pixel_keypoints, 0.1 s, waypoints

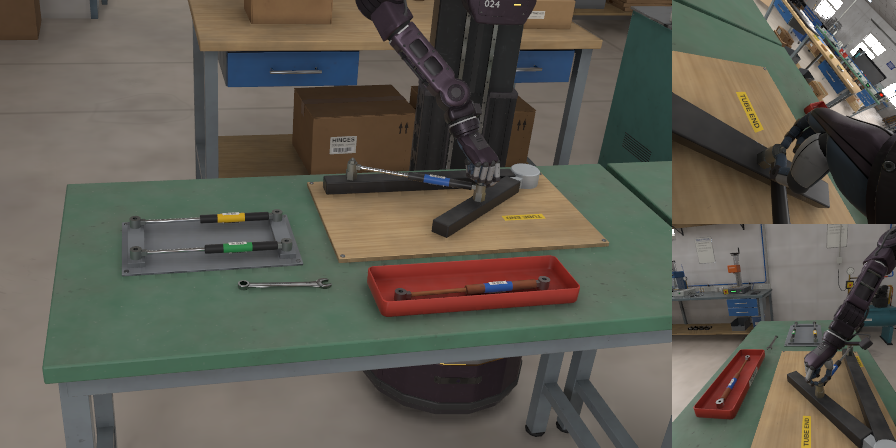R 310 -83 1805, -6 88 48, 66 40 -64, 2, tips 15 28 90, 16 49 92, 6 37 58, -8 34 53, -17 33 48. Base. Camera 843, 6 -87 -48

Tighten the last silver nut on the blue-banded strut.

R650364500639439499645443501t502516491i503483489m500500498r500500498l500500498 B500500501
